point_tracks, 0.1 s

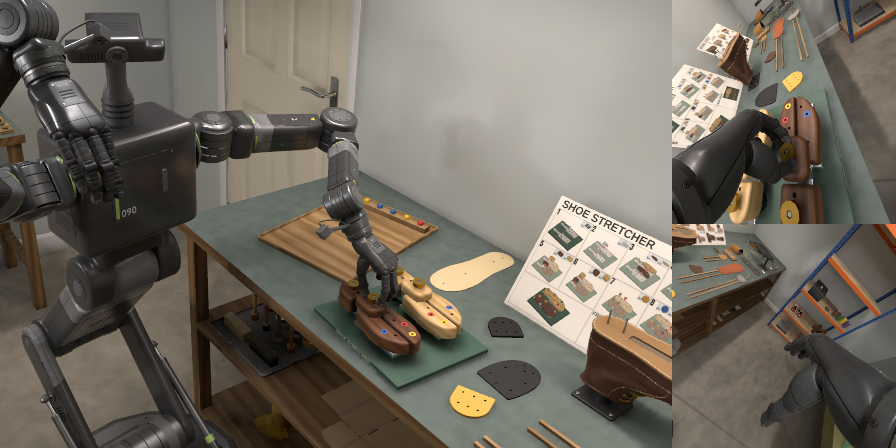R -341 -64 1020, -6 88 47, 74 36 -58, 96, tips 15 -12 123, 21 106 124, 4 106 125, -13 107 122, -28 104 102. L 84 159 1641, -5 88 47, -83 -30 47, 23, tips 15 -29 125, 24 -66 125, 6 -66 125, -10 -40 65, -21 -39 59. Base. Camera 1022, 6 -88 -47
0: (80.3, 93.4, 0.964)
1: (67.5, 163.6, 1.054)
2: (112.9, 190.5, 0.987)
3: (0.015, -0.012, 0.123)
4: (0.021, 0.106, 0.124)
5: (0.004, 0.106, 0.125)
6: (-0.013, 0.107, 0.122)
7: (-0.028, 0.104, 0.102)
10: (376.9, 247.8, 1.584)
11: (364.6, 290.9, 1.651)
12: (380.9, 297.5, 1.631)
13: (0.015, -0.029, 0.125)
14: (0.024, -0.066, 0.125)
15: (0.006, -0.066, 0.125)
16: (-0.010, -0.040, 0.065)
17: (-0.021, -0.039, 0.059)
base: (0.000, 0.000, 0.000)

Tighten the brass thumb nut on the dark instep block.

0: (80.3, 93.4, 0.964)
1: (67.5, 163.7, 1.054)
2: (112.9, 190.5, 0.987)
10: (376.9, 247.7, 1.585)
11: (367.7, 291.9, 1.648)
12: (377.7, 296.2, 1.635)
13: (0.017, -0.049, 0.118)
14: (0.023, -0.058, 0.122)
15: (0.006, -0.055, 0.121)
16: (-0.010, -0.040, 0.063)
17: (-0.020, -0.039, 0.056)
